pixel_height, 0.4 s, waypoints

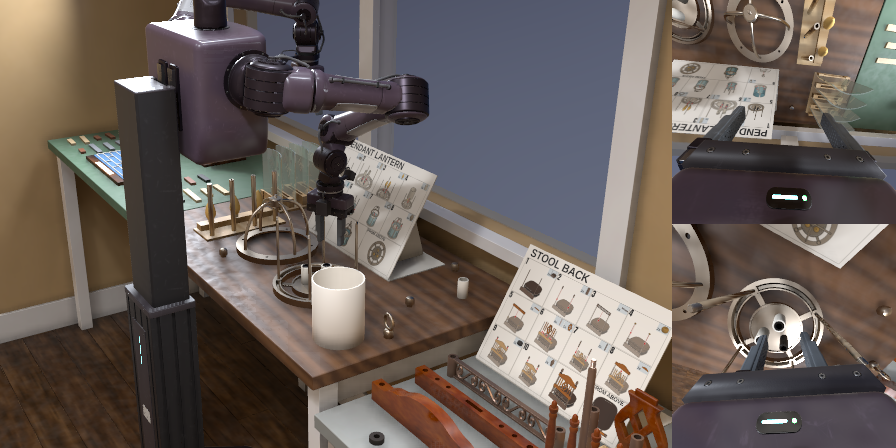R -13 857 1986, 0 100 1, 87 0 -49, 46. L -80 621 2393, 0 100 0, -54 0 84, 110. Base. Camera 990, 0 38 92, 100 0 0

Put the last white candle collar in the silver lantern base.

R346209213500495500500 L307105368500500500500 B500500500
